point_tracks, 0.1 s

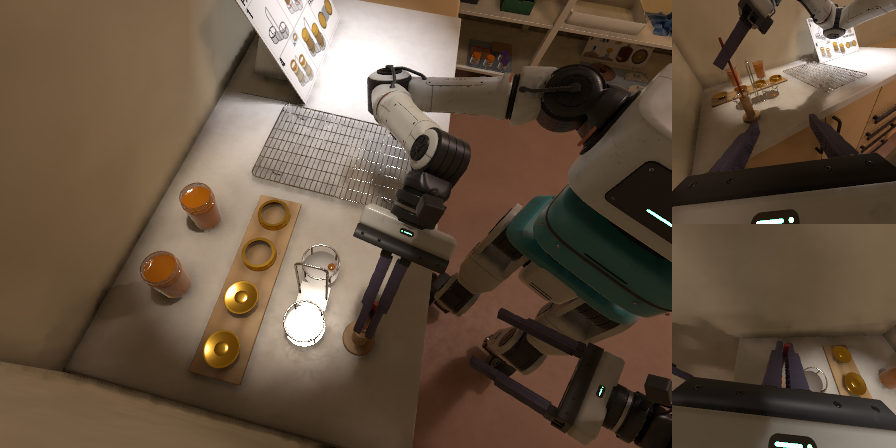R 44 147 510, -36 92 19, -90 -39 17, 6. L 264 195 595, -73 -36 58, 64 -66 40, 92. Base. Camera 1621, 4 -48 -88
0: (397.5, 250.0, 0.488)
1: (373.5, 328.4, 0.508)
2: (357.0, 320.5, 0.513)
10: (570.4, 382.2, 0.525)
11: (505.6, 313.1, 0.617)
12: (475.2, 365.5, 0.573)
base: (0.000, 0.000, 0.000)

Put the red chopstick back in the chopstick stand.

0: (397.4, 250.5, 0.490)
1: (371.6, 327.7, 0.510)
2: (358.8, 321.5, 0.514)
